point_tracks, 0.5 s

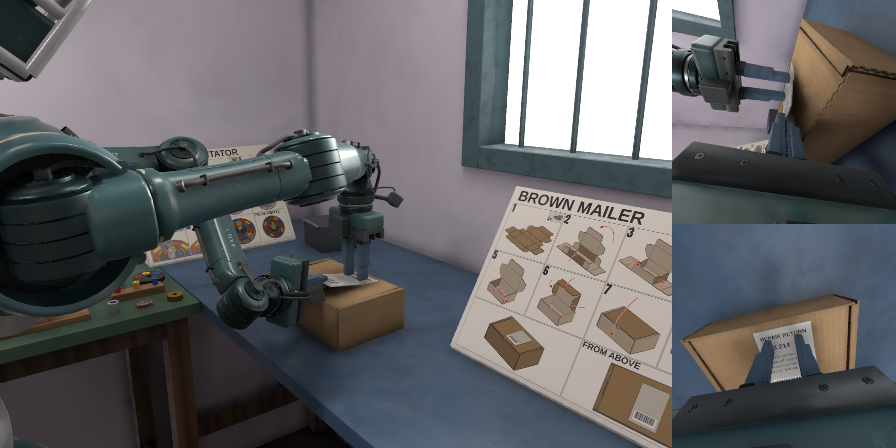R 38 90 1065, 1 97 24, 60 19 -77, 30. L -30 104 1009, 53 -7 84, -11 98 15, 0. Base. Camera 451, -2 -97 -25
0: (354.6, 209.1, 1.036)
1: (346.5, 266.9, 1.084)
2: (363.0, 273.5, 1.046)
10: (277.6, 292.0, 0.908)
11: (317.8, 285.6, 1.011)
12: (319.0, 274.9, 1.008)
base: (0.000, 0.000, 0.000)

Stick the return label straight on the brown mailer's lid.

0: (354.7, 214.2, 1.039)
1: (346.8, 271.7, 1.087)
2: (363.2, 278.4, 1.048)
10: (276.9, 291.5, 0.907)
11: (316.6, 289.4, 1.011)
12: (318.9, 270.7, 1.005)
